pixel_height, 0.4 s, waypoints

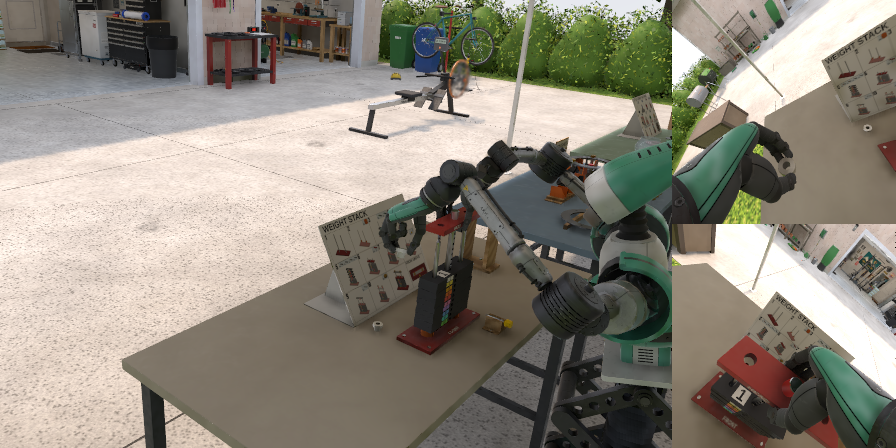R 343 586 1522, 0 100 -8, -84 4 55, 44, tips 15 16 124, 21 78 125, 4 72 125, -12 75 121, -28 76 109. L 177 545 1251, 0 100 0, 91 0 -42, 20, tips 15 -30 124, 24 -64 126, 6 -65 125, -10 -43 56, -22 -42 51. Base. Camera 907, 2 37 93, 100 -5 0

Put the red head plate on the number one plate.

R450240271500500500485t500530492i500484498m500493498r500496499l500497500 L402246364500500500486t501490497i500504498m500506498r500500500l501501501 B500499500
